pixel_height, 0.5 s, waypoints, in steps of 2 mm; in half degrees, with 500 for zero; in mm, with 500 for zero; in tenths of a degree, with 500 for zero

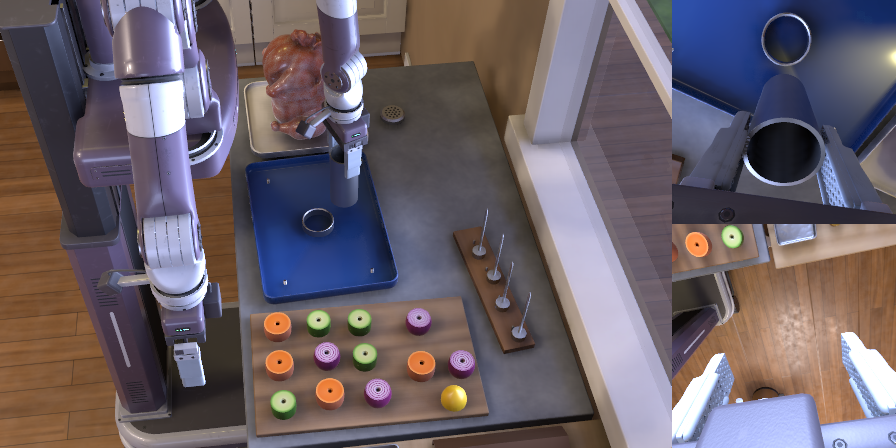R -192 1027 669, 0 100 0, 12 0 -99, 94. L 16 1238 1227, 1 100 0, -45 0 89, 56. Base. Camera 2195, 0 76 65, 100 0 0

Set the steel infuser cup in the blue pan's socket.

R191344584500500500500 L315176476499493500490 B500500500
